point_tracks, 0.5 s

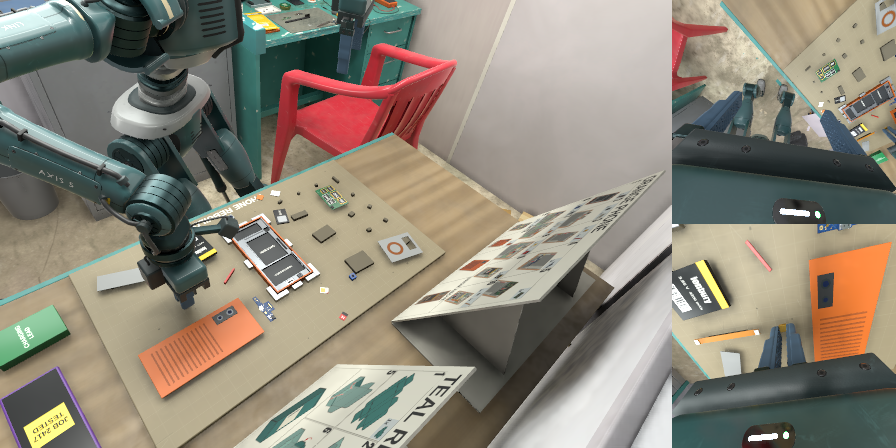R -246 118 649, -13 68 72, 68 59 -44, 9. L 28 -338 798, -12 68 72, -24 68 -69, 110. Base. Camera 614, 12 -68 -72
0: (170.5, 249.1, 0.563)
1: (178.5, 290.2, 0.655)
2: (187.6, 302.1, 0.643)
10: (358.8, -13.5, 0.711)
11: (341.4, 66.8, 0.753)
12: (355.8, 41.2, 0.842)
base: (0.000, 0.000, 0.000)

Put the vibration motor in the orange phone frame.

0: (214.2, 208.6, 0.610)
1: (217.5, 253.6, 0.701)
2: (223.7, 260.9, 0.692)
